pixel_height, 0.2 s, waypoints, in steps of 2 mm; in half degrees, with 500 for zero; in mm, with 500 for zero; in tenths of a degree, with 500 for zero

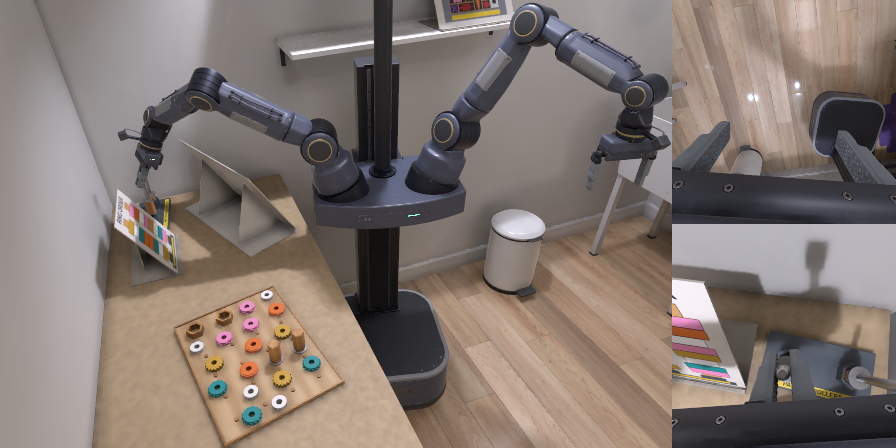R -682 748 1357, -42 87 -26, -53 0 85, 12. L 644 609 1001, 0 100 0, -100 0 -8, 110. Base. Camera 1730, -3 57 82, 100 5 0

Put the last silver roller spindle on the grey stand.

R137186485500500500489 L614181560500500500500 B500500500
